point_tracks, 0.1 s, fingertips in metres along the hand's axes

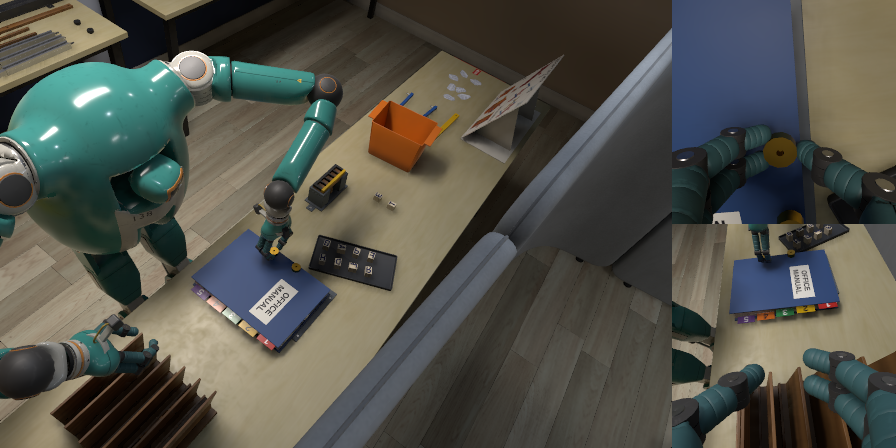R -373 221 885, 29 5 96, 76 60 -26, 29, tips 0 -24 145, 12 23 146, -12 23 146. L -172 72 1315, -15 60 78, 70 -50 51, 19, tips 0 18 145, 12 -18 147, -12 -18 147. Base. Camera 1152, 15 -60 -78
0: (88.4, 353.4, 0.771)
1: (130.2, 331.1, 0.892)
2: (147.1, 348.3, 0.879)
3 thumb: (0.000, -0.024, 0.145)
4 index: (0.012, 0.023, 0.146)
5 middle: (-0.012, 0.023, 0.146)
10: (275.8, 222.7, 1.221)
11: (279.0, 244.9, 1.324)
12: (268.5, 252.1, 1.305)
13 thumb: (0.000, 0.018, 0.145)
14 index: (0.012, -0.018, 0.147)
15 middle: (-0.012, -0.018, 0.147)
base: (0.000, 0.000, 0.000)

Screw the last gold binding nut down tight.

10: (276.3, 222.9, 1.220)
11: (277.4, 247.3, 1.319)
12: (271.1, 250.0, 1.310)
13 thumb: (0.000, -0.007, 0.132)
14 index: (0.012, 0.003, 0.138)
15 middle: (-0.012, 0.005, 0.137)
